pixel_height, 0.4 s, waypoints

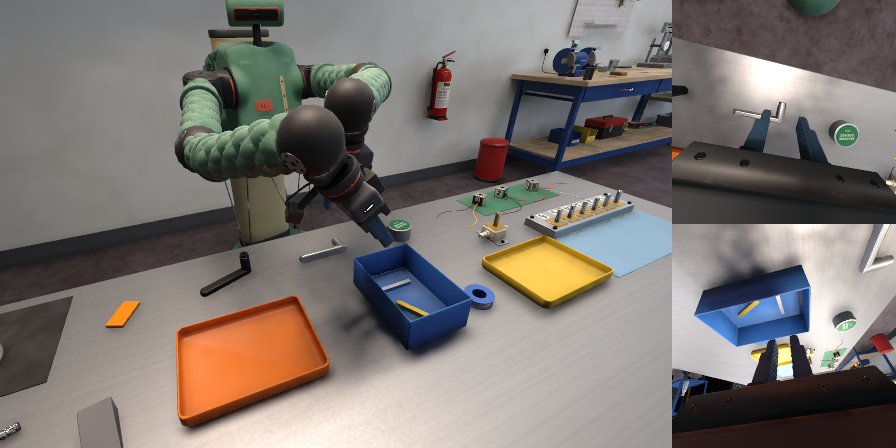R 72 289 478, 51 83 24, -42 0 91, 18. L 0 304 646, -11 97 23, 90 0 43, 36. Camera 421, 0 49 87, 100 1 0

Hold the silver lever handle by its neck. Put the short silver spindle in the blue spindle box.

R380234132500500500500 L336198119500500500500
